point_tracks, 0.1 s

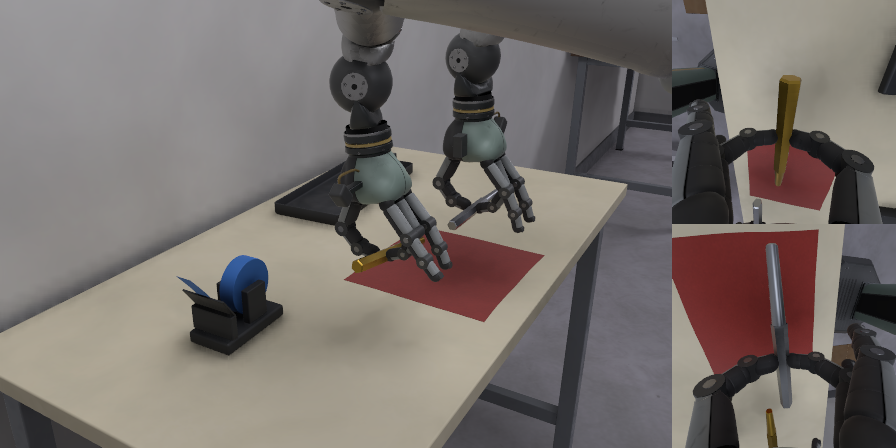R 213 -19 1049, 8 93 35, 82 14 -55, 7, tips 0 -15 129, 23 78 145, 0 10 131, -23 77 145. L 63 47 903, 14 94 31, -82 -7 57, 11, tips 0 14 129, 23 -87 141, 0 -14 130, -23 -78 145. Base. Camera 510, -2 -92 -39
0: (472.6, 133.9, 1.007)
1: (465.0, 209.3, 1.057)
2: (481.7, 211.5, 1.041)
3: (0.000, -0.015, 0.129)
4: (0.023, 0.078, 0.145)
5: (0.000, 0.010, 0.131)
6: (-0.023, 0.077, 0.145)
10: (371.2, 170.9, 0.865)
11: (372.5, 257.1, 0.912)
12: (392.3, 259.4, 0.894)
13: (0.000, 0.014, 0.129)
14: (0.023, -0.087, 0.141)
15: (0.000, -0.014, 0.130)
16: (-0.023, -0.078, 0.145)
base: (0.000, 0.000, 0.000)

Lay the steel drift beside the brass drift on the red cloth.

0: (471.9, 133.8, 1.010)
1: (466.6, 209.3, 1.057)
2: (478.7, 211.0, 1.046)
3: (0.000, -0.005, 0.123)
4: (0.023, 0.077, 0.146)
5: (0.000, -0.005, 0.121)
10: (370.5, 170.2, 0.867)
11: (375.2, 256.7, 0.911)
12: (388.2, 258.2, 0.900)
13: (0.000, 0.005, 0.124)
14: (0.023, -0.089, 0.140)
15: (0.000, -0.001, 0.122)
base: (-0.001, 0.000, 0.000)
